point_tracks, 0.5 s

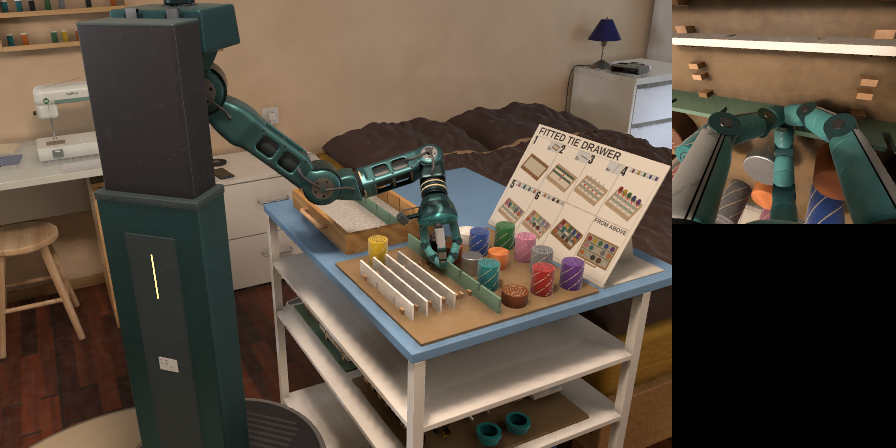R 248 88 1515, 14 98 14, 11 -16 98, 0, tips 0 -6 151, 5 3 151, -11 6 152. Base. Camera 724, -3 -92 -39
0: (435.6, 210.2, 1.498)
1: (442.1, 262.0, 1.505)
2: (441.7, 260.1, 1.525)
3: (0.000, -0.006, 0.151)
4: (0.005, 0.003, 0.151)
5: (-0.011, 0.006, 0.152)
base: (0.000, 0.000, 0.000)

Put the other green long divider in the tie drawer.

0: (452.4, 167.2, 1.465)
1: (462.9, 221.1, 1.455)
2: (461.9, 216.8, 1.510)
3: (0.000, 0.020, 0.132)
4: (-0.028, -0.016, 0.119)
5: (0.025, -0.014, 0.121)
